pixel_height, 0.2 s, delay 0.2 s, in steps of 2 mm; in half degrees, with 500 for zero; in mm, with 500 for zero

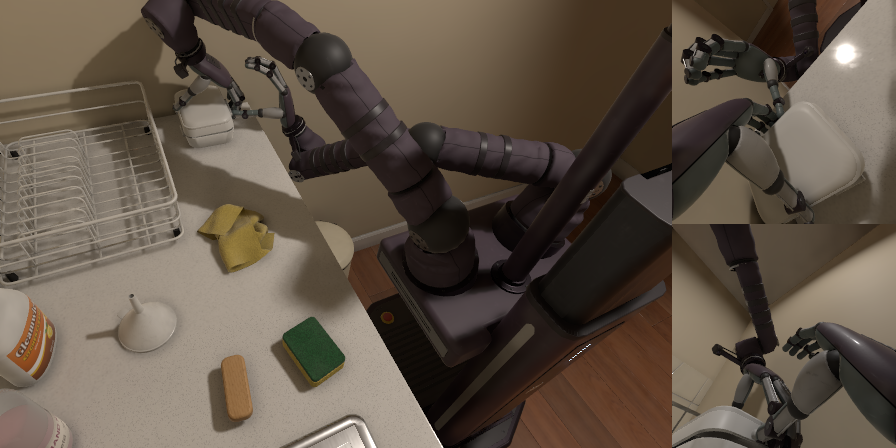R -176 548 889, -93 -36 -9, 34 -93 17, 114, tips 11 -26 136, 21 104 141, 4 105 140, -13 105 136, -28 108 120. L -266 610 880, -30 95 7, -89 -26 -36, 114, tips 12 31 134, 20 -105 141, 5 -104 140, -12 -102 136, -28 -102 121. Camera 1570, 7 75 66, 100 -9 0

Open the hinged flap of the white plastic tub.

R236088515500500503484t508508503i500500500m500500500r500500500l500500500 L210111478501500497491t503484506i501503500m499503500r500502500l500500500
